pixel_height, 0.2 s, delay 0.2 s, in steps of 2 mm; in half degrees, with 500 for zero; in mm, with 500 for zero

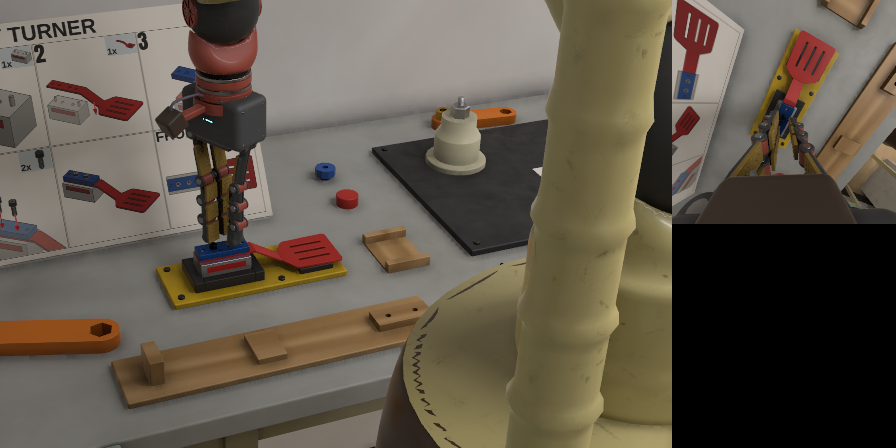R -112 694 1173, 0 100 0, 78 0 -63, 16. Camera 1594, 2 51 86, 100 -3 0

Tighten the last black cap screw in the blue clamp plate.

R215226450500397501500
